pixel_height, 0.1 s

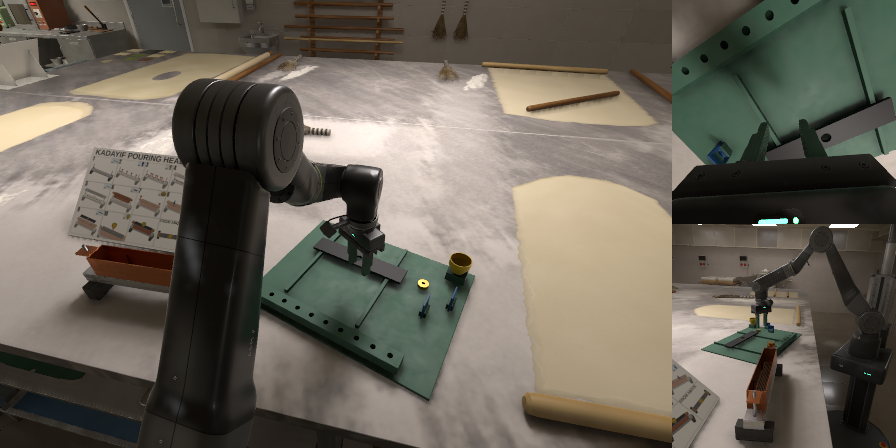R 56 569 580, 0 100 0, -59 0 81, 40. Base. Camera 677, 0 61 79, 100 0 0

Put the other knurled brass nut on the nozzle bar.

R379266094500477500500 B500500500
